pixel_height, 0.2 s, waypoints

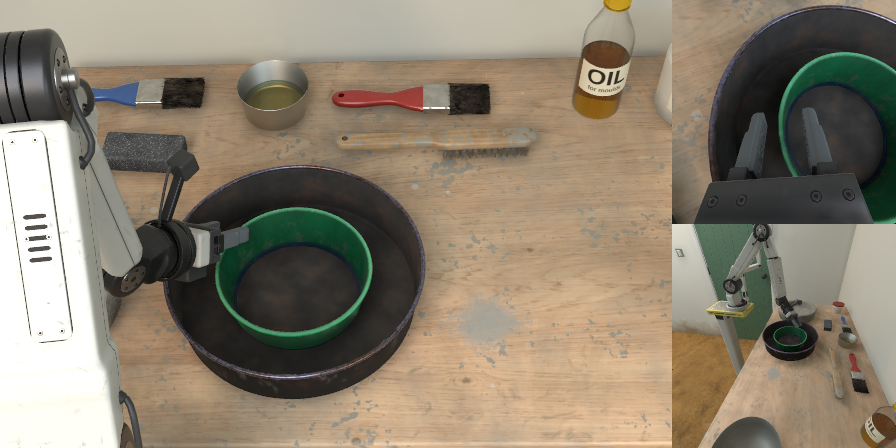R -175 965 750, 49 58 65, 87 -26 -43, 32. Camera 1044, -3 79 62, 100 4 0

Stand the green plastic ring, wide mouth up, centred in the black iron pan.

R208214121500500500536
